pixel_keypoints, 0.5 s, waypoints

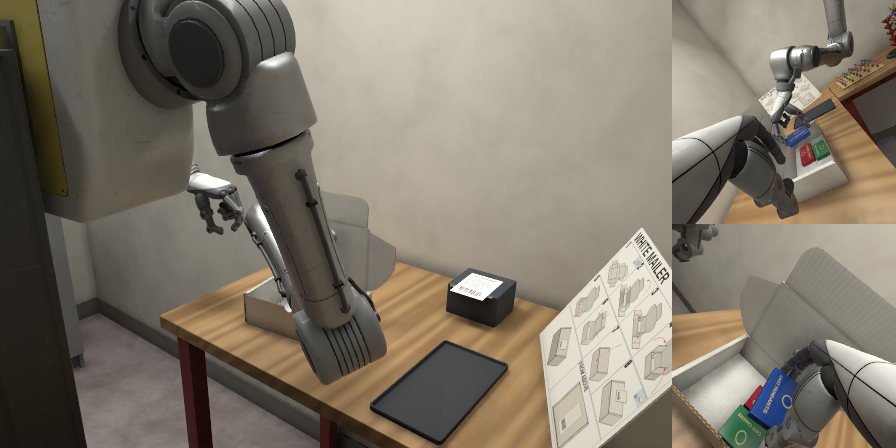R -49 114 1154, -2 94 34, 34 -31 89, 75, tips 11 5 134, 26 97 135, 7 97 135, -11 47 60. L -243 16 1223, 31 93 21, -88 20 42, 12, tips 16 -31 122, 18 -70 124, 7 -47 80, -11 -43 71. Base. Camera 618, 1 -94 -34

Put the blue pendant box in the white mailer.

R447523554437608563458588543t499513500i499494500m500493499r500499500 L373434500385511501399506499t500500500i500500500m500500500r500500500 B500500500
